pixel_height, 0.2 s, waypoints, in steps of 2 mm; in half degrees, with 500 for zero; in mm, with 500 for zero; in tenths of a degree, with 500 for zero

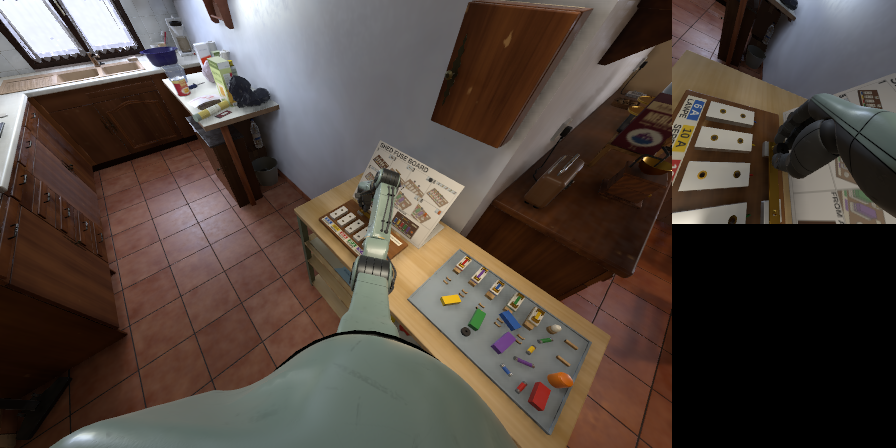R 126 709 712, 1 100 -1, -22 1 97, 16, tips 19 37 149, 30 71 149, 8 73 150, -14 52 67. Base. Camera 1614, 0 76 65, 100 0 0

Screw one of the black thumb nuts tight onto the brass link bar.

R362204449501500500486t501518495i499493498m500490496r500499501 B500500500
